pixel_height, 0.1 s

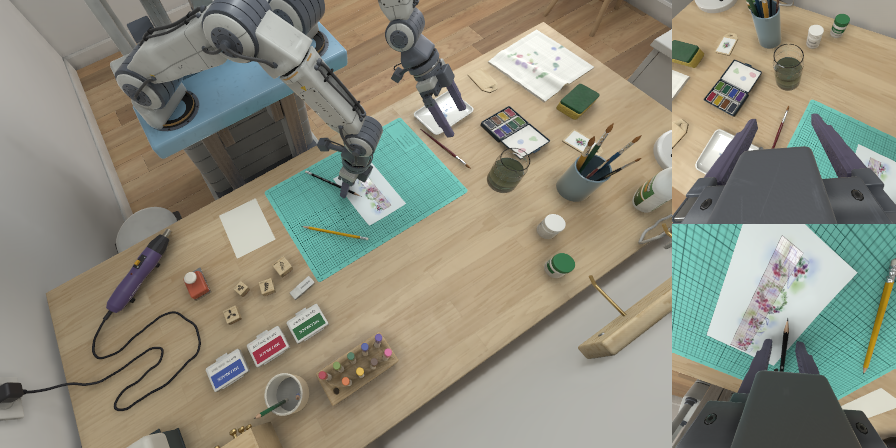R -35 818 489, -18 98 10, -50 0 -87, 34. L 231 691 592, 54 79 -30, -44 -4 -90, 80. Camera 839, -7 90 42, 100 8 0

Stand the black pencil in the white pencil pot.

R347187017500500500500 L454118147
